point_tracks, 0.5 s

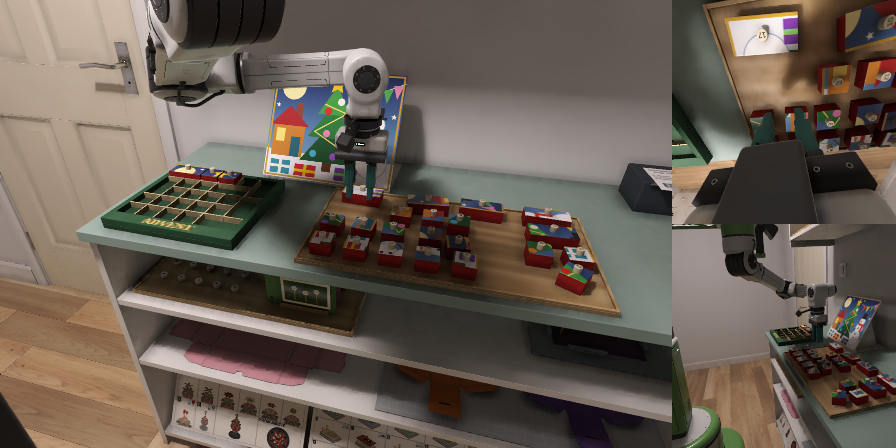R 48 -66 832, -1 85 53, 98 12 -17, 30. Base. Camera 467, 0 -85 -52
0: (361.5, 132.0, 0.769)
1: (346.7, 188.6, 0.836)
2: (371.2, 191.1, 0.828)
base: (0.000, 0.000, 0.000)

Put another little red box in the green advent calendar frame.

0: (428.6, 145.7, 0.715)
1: (407.5, 205.4, 0.781)
2: (434.4, 207.9, 0.773)
